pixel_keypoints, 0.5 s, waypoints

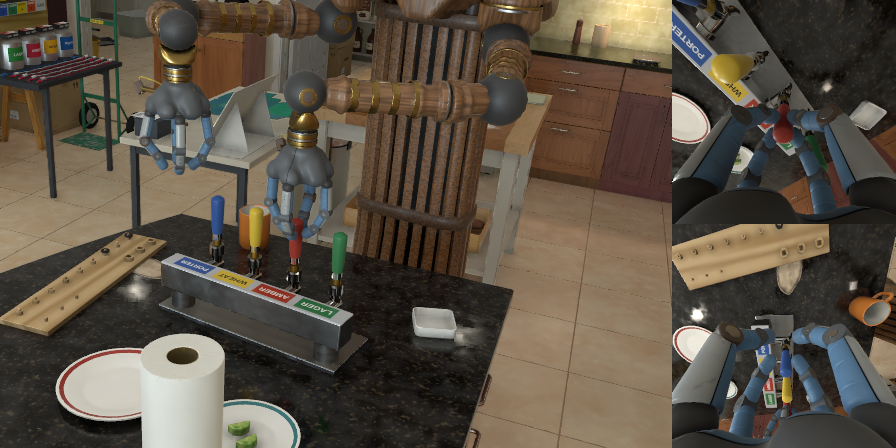R -341 -135 1650, -8 91 40, 97 -3 26, 41, tips 0 -31 179, 30 0 179, 0 30 179, -30 0 179. L -80 9 1553, -8 91 40, 35 -35 87, 22, tips 0 20 178, 21 0 178, 0 -22 179, -21 0 178. Base. Camera 860, 8 -91 -40

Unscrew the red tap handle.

R342326500327406500359406501t500500500i500500500m500500500r500500500 L464421500457500494464508505t500488494i483500491m499518490r516500491 B500500500
